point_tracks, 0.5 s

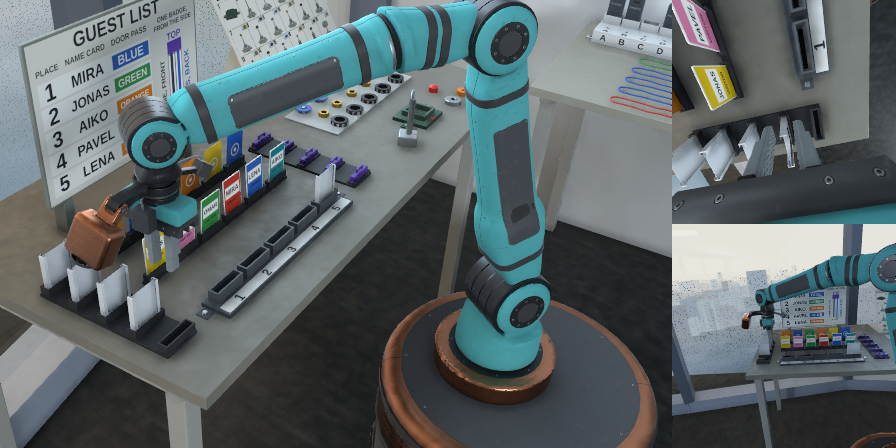R -270 55 1256, -5 82 57, 87 32 -38, 24. Camera 1666, 6 -82 -57
0: (157.0, 193.6, 1.188)
1: (151.8, 253.2, 1.265)
2: (173.9, 262.7, 1.248)

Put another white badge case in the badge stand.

0: (133.6, 210.3, 1.160)
1: (129.3, 270.4, 1.237)
2: (151.7, 280.4, 1.220)
